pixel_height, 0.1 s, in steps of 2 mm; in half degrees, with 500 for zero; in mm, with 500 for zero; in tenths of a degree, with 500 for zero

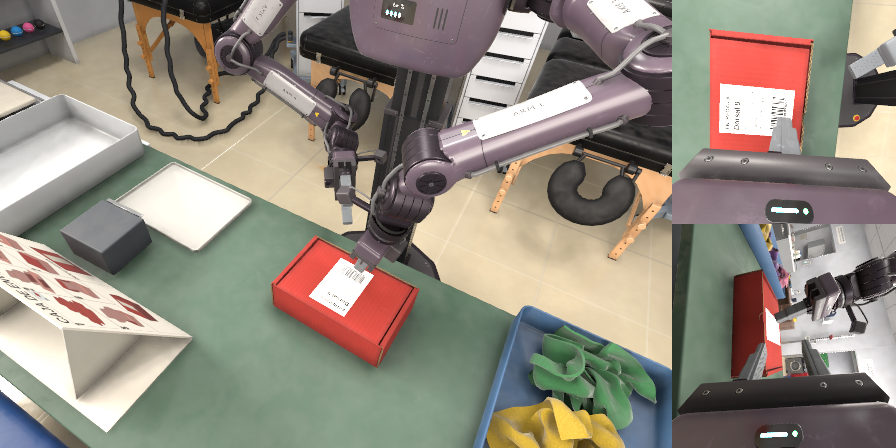R 61 605 619, 6 11 -99, -8 -99 -12, 50. L 87 625 493, -22 97 13, 53 0 85, 0. Base. Camera 1508, 4 72 69, 100 -6 0

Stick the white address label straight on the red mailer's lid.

R347209452500500500500 L380260455500500500519
